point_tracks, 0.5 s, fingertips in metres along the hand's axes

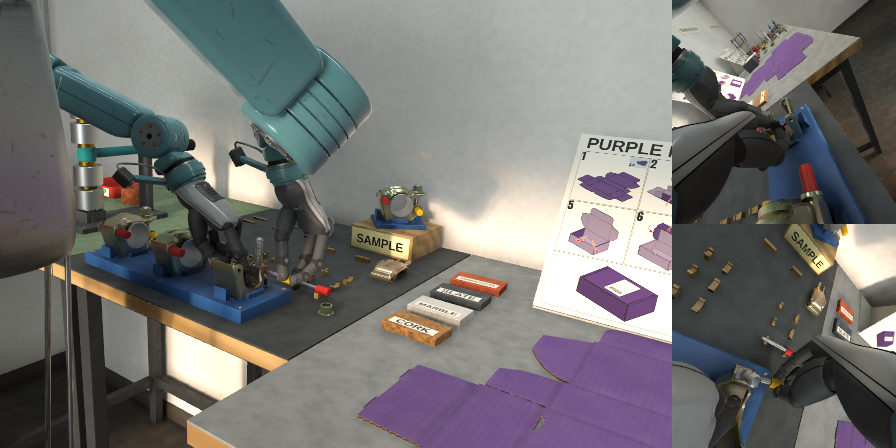R -71 73 828, -30 94 -17, 76 34 56, 2, tips 12 41 124, 21 61 127, 4 54 125. L -186 72 864, -4 97 25, -93 -13 34, 0, tips 33 -78 94, 29 -110 121, 5 -40 64. Base. Camera 335, 6 -97 -25
0: (311.6, 196.4, 0.848)
1: (280.3, 270.3, 0.821)
2: (292.4, 274.7, 0.834)
3 thumb: (0.012, 0.041, 0.124)
4 index: (0.021, 0.061, 0.127)
5 middle: (0.004, 0.054, 0.125)
10: (213.1, 193.1, 0.834)
11: (208.3, 268.9, 0.868)
12: (219.5, 270.9, 0.861)
13 thumb: (0.033, -0.078, 0.094)
14 index: (0.029, -0.110, 0.121)
15 middle: (0.005, -0.040, 0.064)
base: (0.000, 0.000, 0.000)

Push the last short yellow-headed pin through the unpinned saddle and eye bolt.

0: (302.2, 193.6, 0.858)
1: (271.6, 266.7, 0.832)
2: (282.5, 270.6, 0.844)
3 thumb: (0.015, 0.051, 0.120)
4 index: (0.020, 0.051, 0.123)
5 middle: (0.004, 0.052, 0.124)
10: (212.8, 194.8, 0.834)
11: (207.2, 270.2, 0.868)
12: (218.3, 272.4, 0.861)
